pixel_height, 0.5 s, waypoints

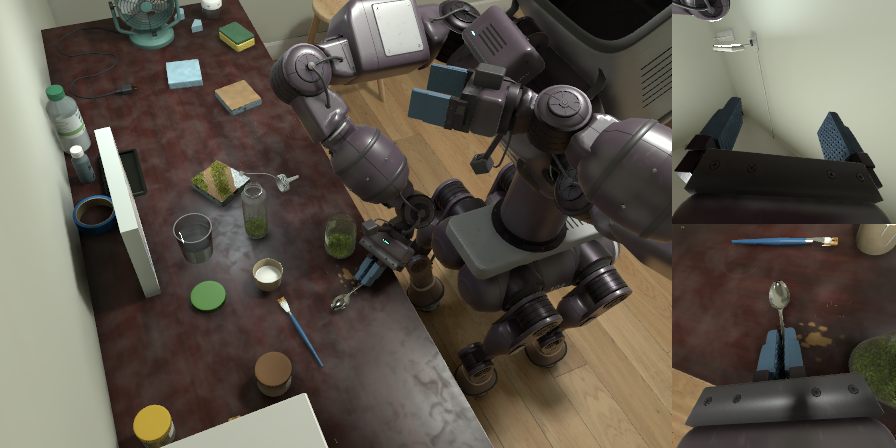R 110 992 655, -55 61 -57, -72 0 69, 7. L 152 498 638, -92 7 37, -38 -26 -89, 94. Camera 1015, 4 78 62, 100 -5 0

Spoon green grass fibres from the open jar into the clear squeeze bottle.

R340231149506529492493 L363191397515509496500
